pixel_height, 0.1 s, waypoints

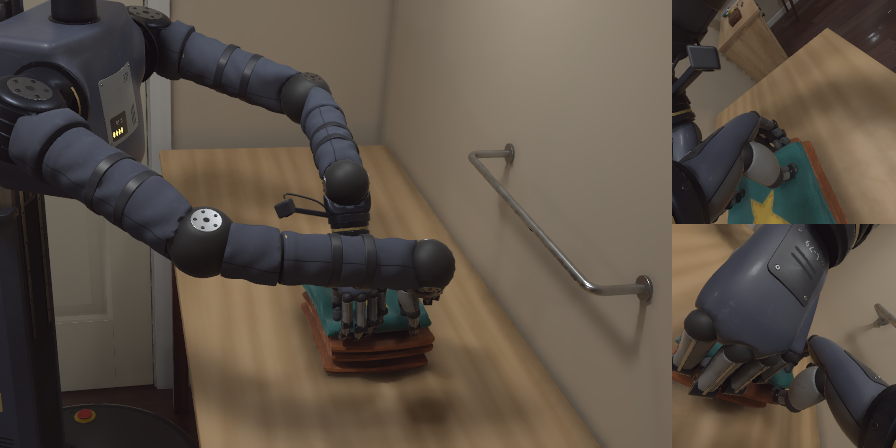R 179 780 1202, 14 97 17, -7 -16 98, 30, tips 15 24 124, 24 69 126, 6 70 125, -10 40 66, -21 39 60. L 67 780 1174, -4 99 12, -31 -13 94, 30, tips 15 -24 125, 21 -69 125, 4 -70 125, -12 -70 122, -28 -72 109. Camera 864, 3 46 89, 100 -7 0

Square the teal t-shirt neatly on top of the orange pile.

R410319080508499501499t500500500i499500500m500500501r500500500l500500499 L341325079504500501499t499500499i500500500m500500500r500500500l500500500
